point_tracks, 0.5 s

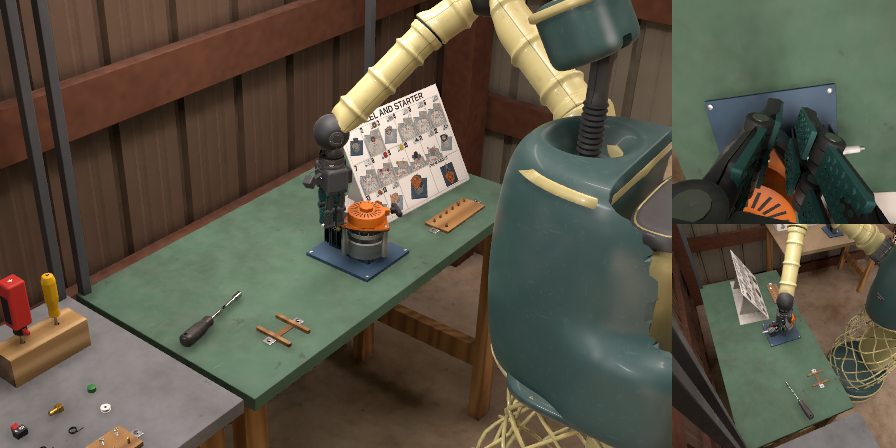R -11 -16 2302, 0 87 50, -44 -45 78, 15. Base. Camera 1279, 0 -86 -50
0: (330.6, 173.4, 2.242)
1: (333.8, 219.8, 2.289)
2: (327.7, 213.5, 2.316)
base: (0.000, 0.000, 0.000)

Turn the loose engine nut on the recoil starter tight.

0: (330.7, 173.0, 2.245)
1: (334.0, 219.2, 2.292)
2: (327.9, 213.0, 2.319)
